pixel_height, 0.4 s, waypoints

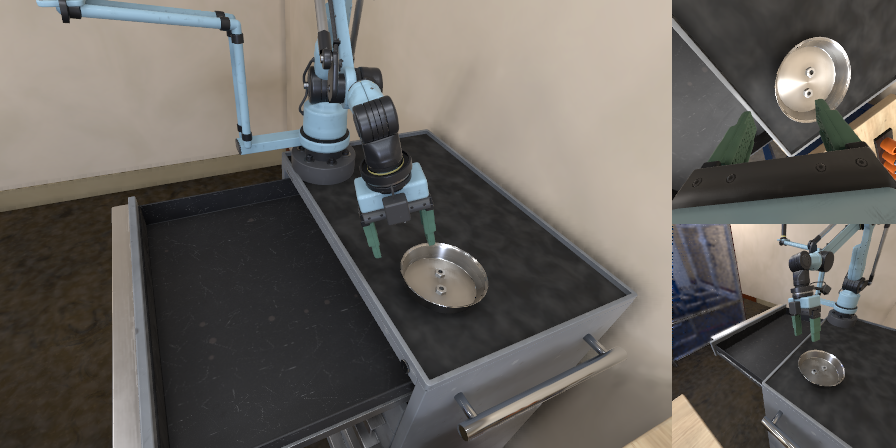R 130 406 445, 32 95 2, 94 -32 6, 75. Camera 630, 4 65 76, 100 -6 0

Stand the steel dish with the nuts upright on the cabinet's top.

R403233239500500500519
